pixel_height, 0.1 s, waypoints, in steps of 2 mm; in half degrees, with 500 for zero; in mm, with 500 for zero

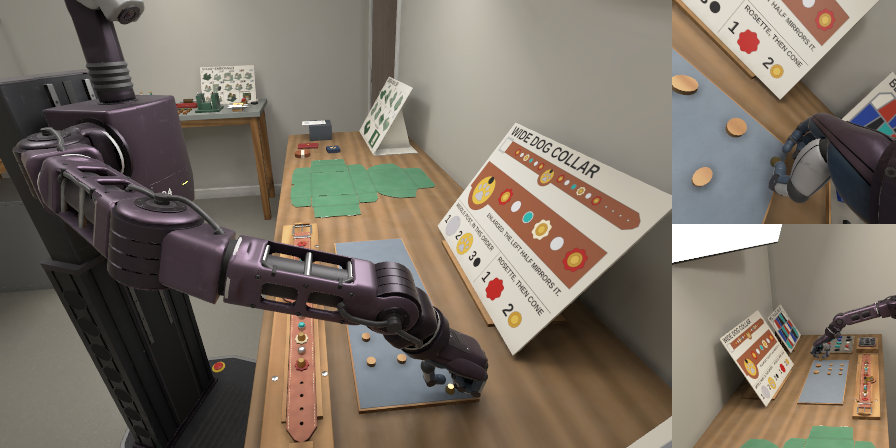R 146 437 324, 0 100 0, 100 0 8, 7, tips 14 26 91, 15 53 91, 5 36 62, -8 34 55, -18 33 50. Camera 1339, -2 48 88, 100 4 0

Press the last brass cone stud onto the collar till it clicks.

R450385449500500500499t500500500m500500499r500500500l500500500
